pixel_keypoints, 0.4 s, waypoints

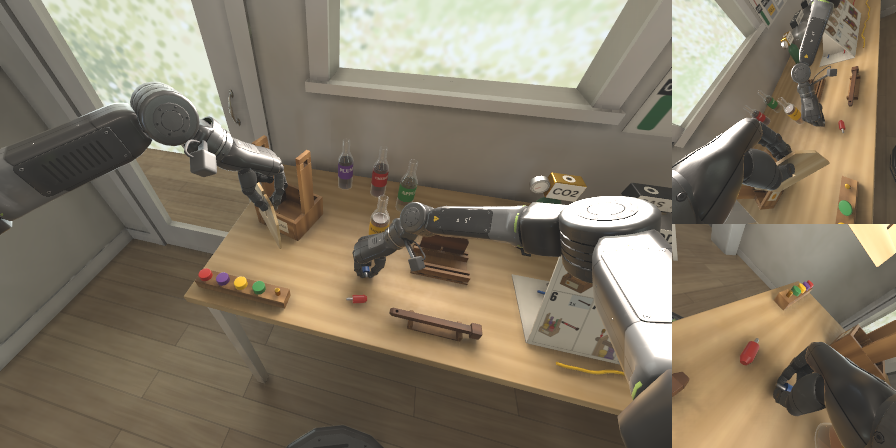R 81 134 758, 0 69 72, -100 -3 3, 0, tips 15 36 124, 16 57 126, 7 45 63, -10 43 56, -22 42 51. L -130 -40 545, 0 69 72, -86 36 -35, 1, tips 15 -38 124, 24 -53 126, 7 -54 125, -10 -43 56, -22 -41 51. Base. Head -5 46. Camera 655, 0 -69 -72

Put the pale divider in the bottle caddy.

R533530500535573500525573500t500493500i499508500m500499504r500499504l500499503 L420385500428469502436466498t500491497i499505498m499505498r500501501l500500500 B500500500
